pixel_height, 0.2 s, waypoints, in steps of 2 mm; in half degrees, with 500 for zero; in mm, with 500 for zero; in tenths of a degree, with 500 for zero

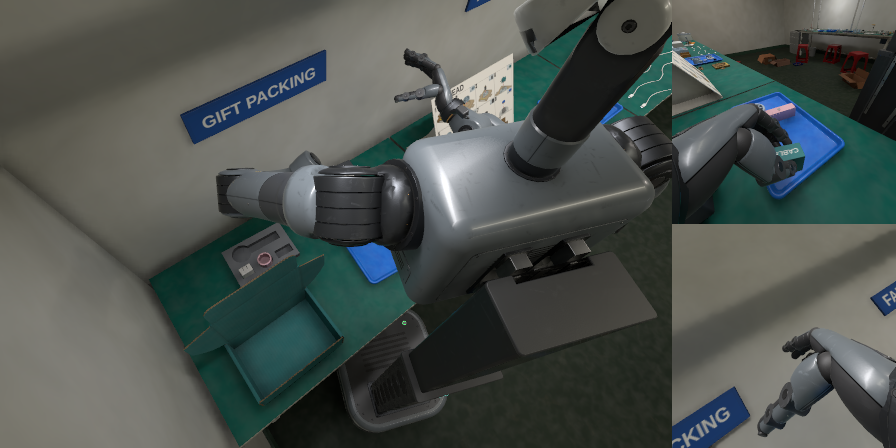R 189 596 781, -96 7 28, 22 -42 88, 96, tips 17 -13 122, 29 106 123, 6 107 125, -18 107 121. L 63 946 551, 12 83 -55, -97 -2 -24, 21, tips 17 -28 123, 25 -65 125, 6 -66 124, -13 -42 56. Base. Camera 1838, 2 87 50, 100 -2 0

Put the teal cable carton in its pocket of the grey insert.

R404076621 L333224448503535503486t502487496i499508498m500506498r500500500 B501500500
